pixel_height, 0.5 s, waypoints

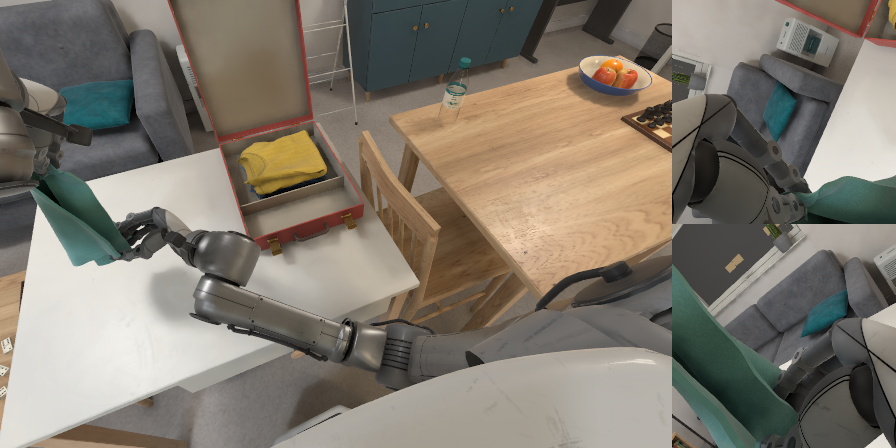R -392 500 324, -93 25 -27, -27 0 96, 26, tips 15 30 134, 25 72 136, 6 71 135, -11 73 131. L -403 310 339, -49 87 -8, 15 0 -99, 0, tips 17 -40 135, 27 -55 136, 6 -58 135, -11 -51 131. Base. Head -24 53. Camera 683, 0 80 60, 100 0 0

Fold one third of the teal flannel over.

R119243183500500500501t500500500i500500500m500500500 L042159373500500500500t503475490i495514495m500506498r500499500 B500500500
